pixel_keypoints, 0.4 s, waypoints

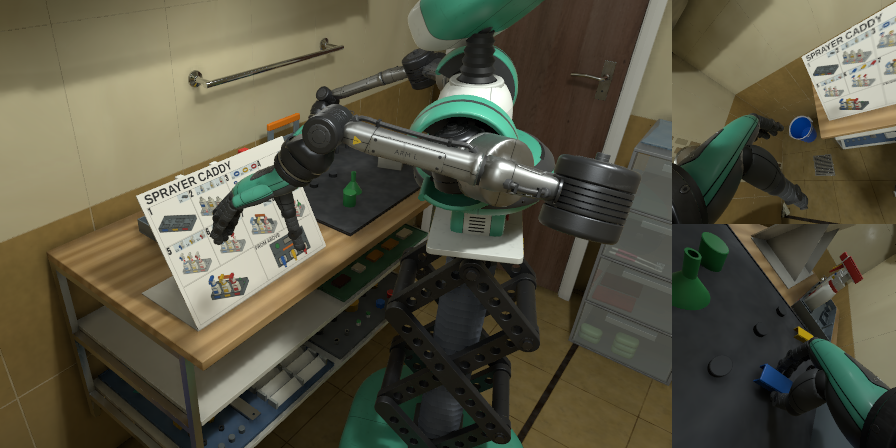R -97 -188 1777, -18 80 57, -47 44 -76, 25, tips 15 23 125, 24 60 127, 6 65 126, -10 40 66, -21 39 60. L -112 19 852, -3 86 51, 96 17 -21, 96, tips 15 12 123, 21 -106 124, 4 -106 125, -12 -107 122, -28 -104 102. Base. Camera 797, 4 -85 -52

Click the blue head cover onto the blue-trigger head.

R462341449459393448453397455t502517496i499494497m500493497r500500495l501501495 L423411499 B500500500
